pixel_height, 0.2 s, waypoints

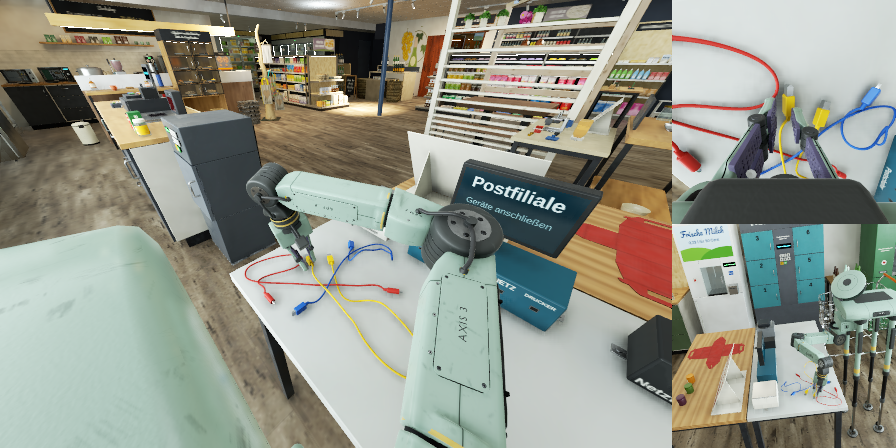R -81 446 464, 23 97 13, 84 -26 47, 19. Base. Camera 476, 0 58 82, 100 0 0

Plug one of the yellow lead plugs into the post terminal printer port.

R307258028500500500500 B500500500
